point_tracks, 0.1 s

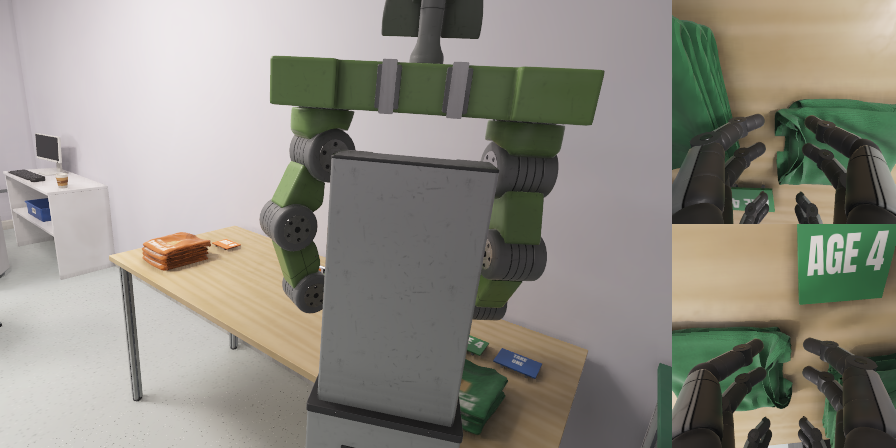R 301 326 1270, -8 98 19, 76 18 -63, 44, tips 19 -30 147, 18 30 147, -18 30 147, -18 -30 146. L 209 350 1169, 4 95 32, -75 -18 63, 44, tips 18 30 146, 18 -30 146, -18 -29 146, -18 30 146. Base. Camera 733, 6 -96 -29
0: (434.8, 290.1, 1.247)
1: (421.0, 322.5, 1.290)
2: (439.2, 329.5, 1.250)
3: (0.019, -0.030, 0.147)
4: (0.018, 0.030, 0.147)
5: (-0.018, 0.030, 0.147)
6: (-0.018, -0.030, 0.146)
10: (407.7, 306.8, 1.131)
11: (397.5, 339.0, 1.189)
12: (416.5, 347.2, 1.149)
13: (0.018, 0.030, 0.146)
14: (0.018, -0.030, 0.146)
15: (-0.018, -0.029, 0.146)
16: (-0.018, 0.030, 0.146)
base: (0.000, 0.000, 0.000)

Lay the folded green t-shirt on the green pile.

0: (434.1, 287.4, 1.247)
1: (420.5, 320.1, 1.289)
2: (438.7, 326.9, 1.249)
3: (0.019, -0.031, 0.147)
10: (407.7, 303.8, 1.130)
11: (397.3, 336.2, 1.188)
12: (416.3, 344.3, 1.148)
